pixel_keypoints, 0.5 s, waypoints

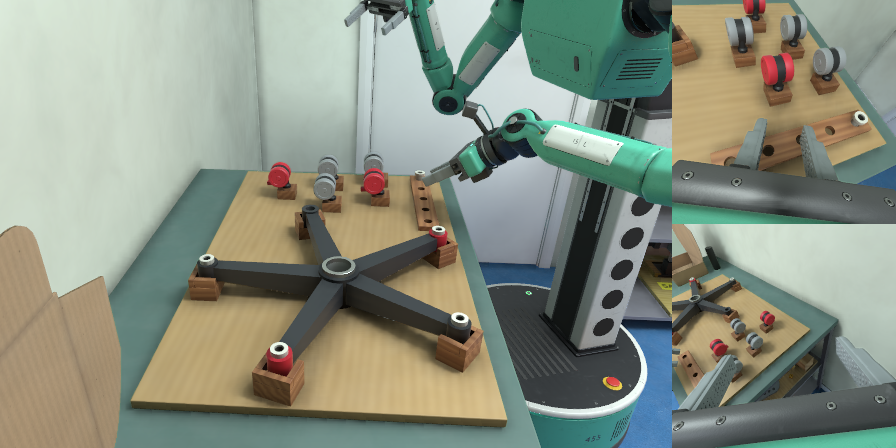R 78 -501 1325, -62 70 -35, -74 -38 55, 110. L 203 -100 1097, -70 32 63, 50 -41 76, 37. Base. Camera 537, 1 -88 -48

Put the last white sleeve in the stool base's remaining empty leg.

R557163501550209501511196500 L633375619595398614584410621 B500500500
